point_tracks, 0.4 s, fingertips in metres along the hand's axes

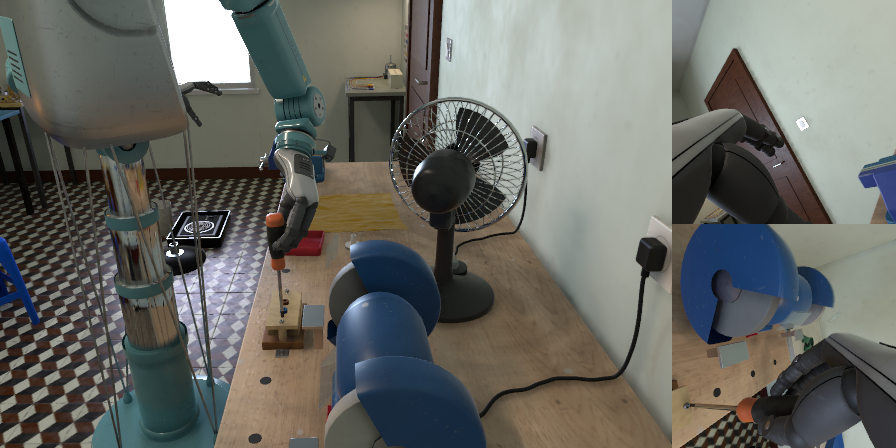R -88 24 867, -42 88 21, 39 38 -84, 22, tips 16 28 125, 22 64 125, 5 66 125. L -401 -365 1714, 71 50 50, -49 86 -16, 96, tips 15 12 123, 21 -106 124, 4 -106 125. Base. Camera 577, -2 -91 -41
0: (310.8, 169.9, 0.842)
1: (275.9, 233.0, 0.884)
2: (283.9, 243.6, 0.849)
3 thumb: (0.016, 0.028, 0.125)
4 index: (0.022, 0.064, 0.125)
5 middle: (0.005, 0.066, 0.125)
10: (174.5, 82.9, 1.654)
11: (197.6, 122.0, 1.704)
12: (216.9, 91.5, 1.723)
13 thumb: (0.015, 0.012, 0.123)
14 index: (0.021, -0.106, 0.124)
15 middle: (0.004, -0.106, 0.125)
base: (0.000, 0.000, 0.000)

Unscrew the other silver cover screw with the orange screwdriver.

0: (310.9, 175.7, 0.848)
1: (277.5, 240.4, 0.883)
2: (283.1, 247.3, 0.860)
3 thumb: (0.017, 0.048, 0.119)
4 index: (0.021, 0.052, 0.121)
5 middle: (0.004, 0.059, 0.122)
10: (174.4, 82.9, 1.654)
11: (197.5, 122.0, 1.704)
12: (216.9, 91.5, 1.723)
